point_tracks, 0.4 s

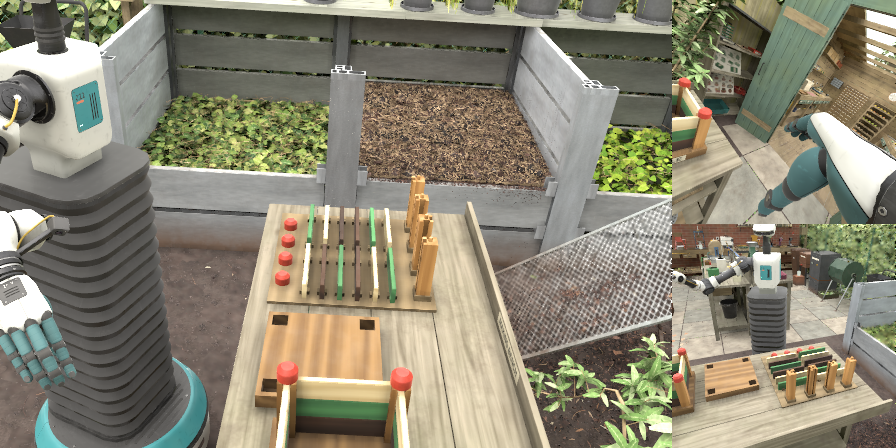R -405 200 923, 33 90 30, 49 11 -86, 96, tips 15 -12 123, 21 106 124, 4 106 125, -13 107 122, -28 104 102. Base. Camera 1045, 5 -85 -53
0: (20.6, 288.2, 0.888)
1: (55.2, 348.0, 0.973)
2: (64.2, 371.1, 0.873)
3: (0.015, -0.012, 0.123)
4: (0.021, 0.106, 0.124)
5: (0.004, 0.106, 0.125)
6: (-0.013, 0.107, 0.122)
7: (-0.028, 0.104, 0.102)
base: (0.000, 0.000, 0.000)

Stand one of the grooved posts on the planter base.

0: (74.2, 307.6, 0.922)
1: (94.2, 355.9, 1.019)
2: (108.6, 391.5, 0.924)
